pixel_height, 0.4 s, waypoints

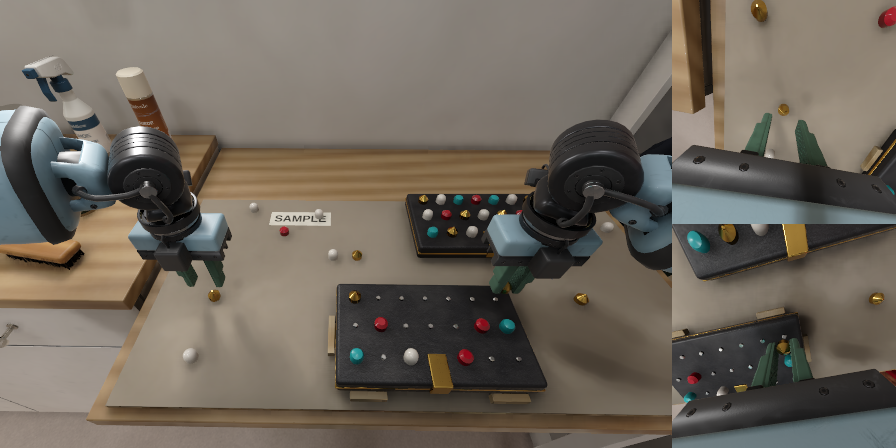R 251 386 252, 0 100 0, 100 0 0, 18. L -207 408 277, 0 100 -1, 100 0 -2, 34. Base. Head 0 46. Camera 477, 0 72 70, 100 0 0

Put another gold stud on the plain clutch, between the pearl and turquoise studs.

R504285085500500500482 L205279061500500500500
